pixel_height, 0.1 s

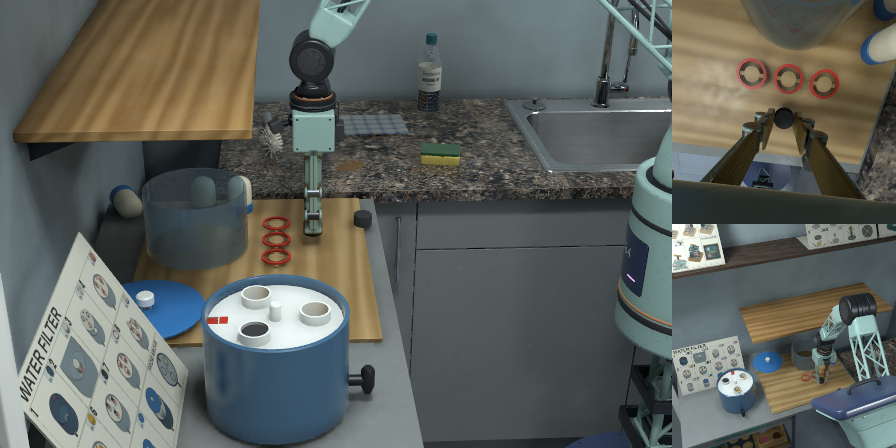R -43 888 1820, -1 100 0, -5 0 100, 37. Camera 946, 0 45 90, 100 0 0

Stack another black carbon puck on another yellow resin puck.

R313207093500500499485
